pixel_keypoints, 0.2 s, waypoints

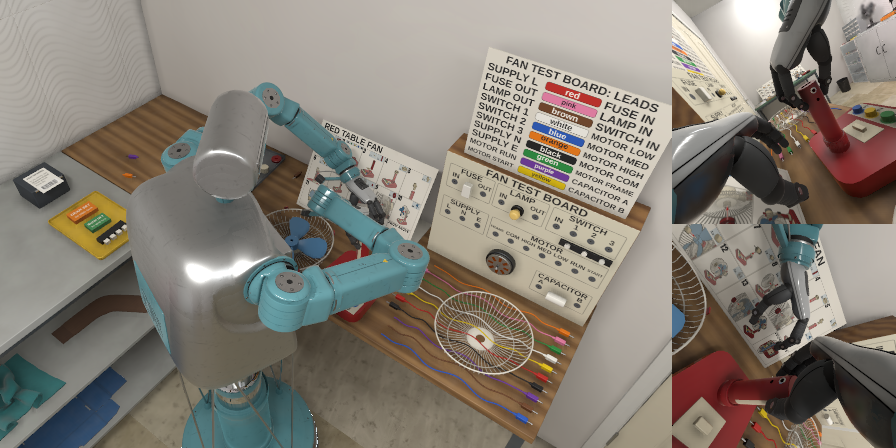R 76 44 1532, 26 82 51, 62 -55 57, 30, tips 14 22 124, 20 67 125, 4 67 125. L 89 -3 1640, 9 91 40, -74 -21 64, 60, tips 15 -9 124, 21 -84 125, 4 -84 125. Base. Camera 1281, 2 -70 -71

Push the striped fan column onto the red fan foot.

R515467498522526501530515496t505532490i500480493m501490496 L526441500518492502540501498t500500500i500500500m500500500 B500500500
